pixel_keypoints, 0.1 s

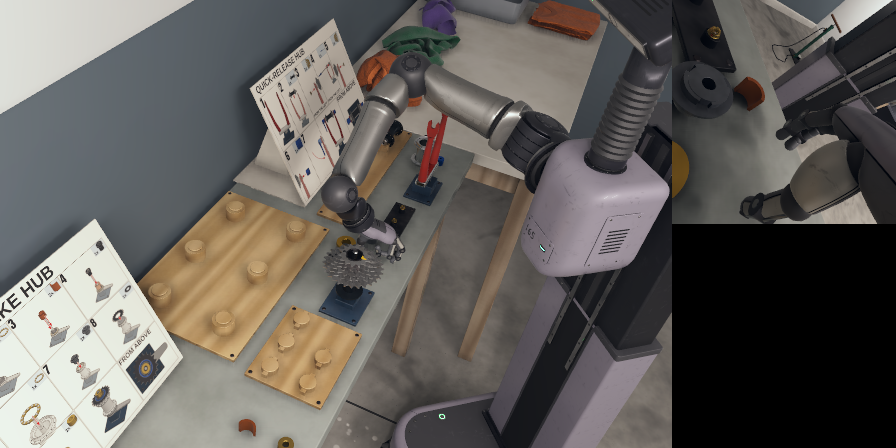R 84 68 1407, -10 75 66, 99 1 14, 58, tips 13 4 105, 20 75 106, 5 74 105, -8 34 55. Base. Camera 1816, 10 -75 -66

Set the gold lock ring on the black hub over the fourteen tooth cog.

R547482500520546500557547500t500500500i500500500m500500500r500500500 B500500500
